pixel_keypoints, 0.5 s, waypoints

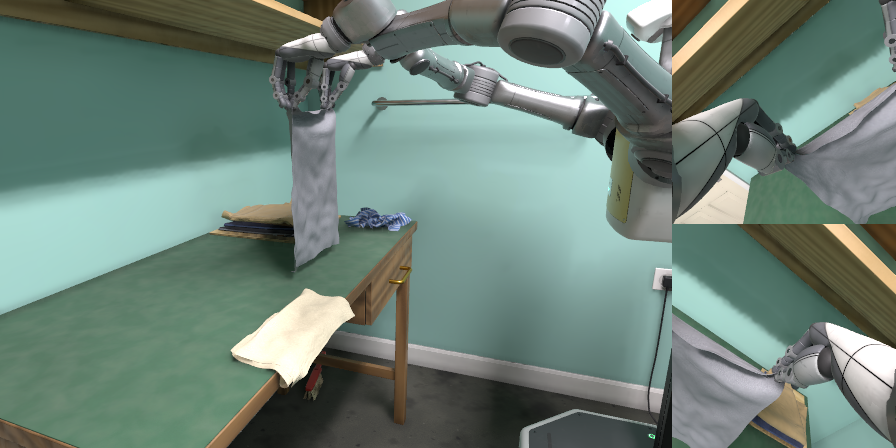R -17 -298 1099, -30 89 34, -89 -39 23, 0, tips 18 50 135, 27 58 137, 7 55 136, -12 51 131. L -93 -245 894, -30 88 36, 87 41 -29, 0, tips 17 -43 133, 26 -54 136, 6 -48 134, -11 -51 131. Base. Camera 1171, -1 -97 -25

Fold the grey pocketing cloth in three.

R520258493509334493501330493t506543473i491470485m498487492 L485243492473337492464332492t505462478i491526486m499510494r500499500 B500500500
